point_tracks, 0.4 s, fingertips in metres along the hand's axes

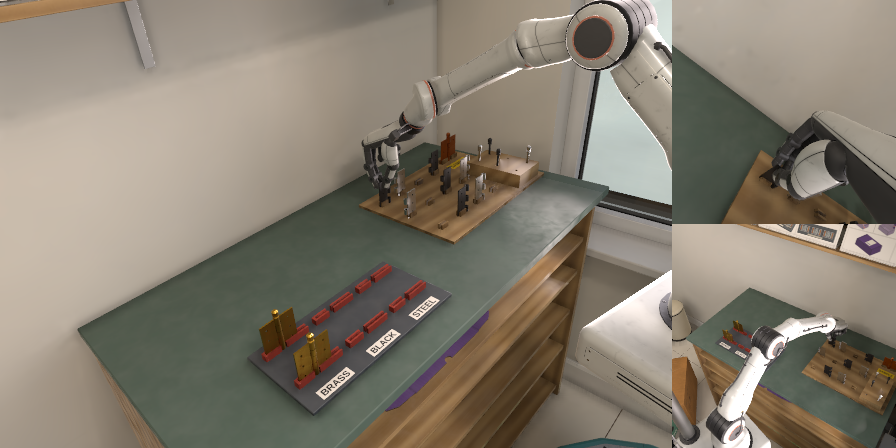R 125 -116 1317, 7 82 57, -70 -37 61, 0, tips 21 55 176, 33 75 178, 9 75 178, -14 57 91, -30 55 82. Base. Camera 671, -11 -85 -51
0: (380.4, 140.3, 1.248)
1: (383.7, 181.8, 1.310)
2: (378.1, 179.5, 1.323)
3 thumb: (0.021, 0.055, 0.176)
4 index: (0.033, 0.075, 0.178)
5 middle: (0.009, 0.075, 0.178)
6 ring: (-0.014, 0.057, 0.091)
7 little: (-0.030, 0.055, 0.082)
base: (0.000, 0.000, 0.000)

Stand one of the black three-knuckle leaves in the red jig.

0: (379.8, 132.3, 1.235)
1: (383.2, 174.6, 1.297)
2: (377.6, 172.3, 1.309)
3 thumb: (0.023, 0.074, 0.169)
4 index: (0.032, 0.066, 0.174)
5 middle: (0.008, 0.066, 0.173)
6 ring: (-0.014, 0.057, 0.085)
7 little: (-0.029, 0.056, 0.078)
